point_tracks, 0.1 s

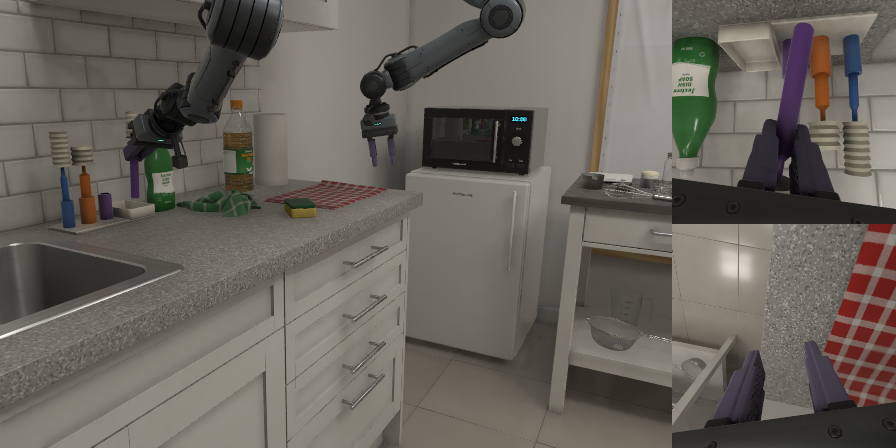R 133 -177 1537, 16 93 33, -98 9 20, 40. L -446 -156 1218, -69 38 61, -66 1 -75, 17. Base. Camera 1220, 1 -97 -24
0: (377.1, 116.7, 1.498)
1: (393.5, 158.3, 1.531)
2: (372.2, 160.8, 1.543)
10: (160.4, 125.7, 1.144)
11: (125.5, 151.7, 1.204)
12: (140.9, 153.1, 1.232)
base: (0.000, 0.000, 0.000)

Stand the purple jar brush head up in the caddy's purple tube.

0: (377.1, 116.7, 1.498)
1: (393.4, 158.3, 1.531)
2: (372.2, 160.8, 1.543)
10: (155.3, 124.5, 1.159)
11: (120.8, 146.3, 1.220)
12: (128.8, 146.4, 1.237)
